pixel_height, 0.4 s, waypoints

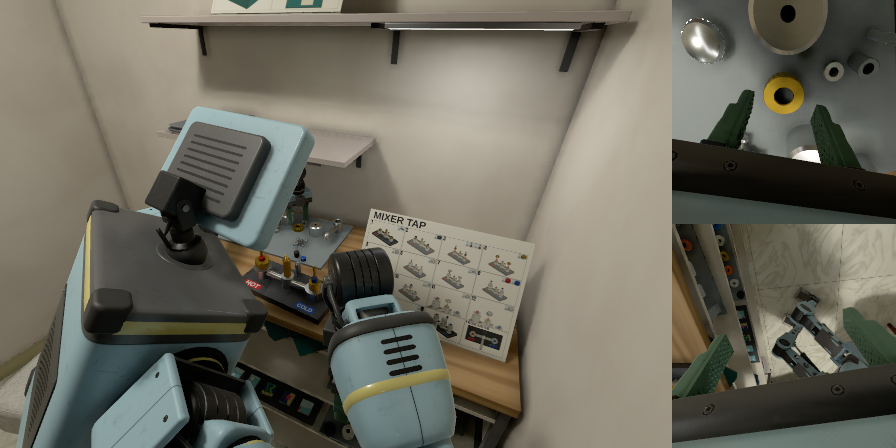R 33 470 313, 0 100 0, -30 0 -95, 110. L -144 629 1107, 0 100 0, 86 0 51, 57. Base. Camera 687, 1 51 86, 100 -1 0

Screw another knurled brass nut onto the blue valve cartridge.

R351377218 L297225024501500500500
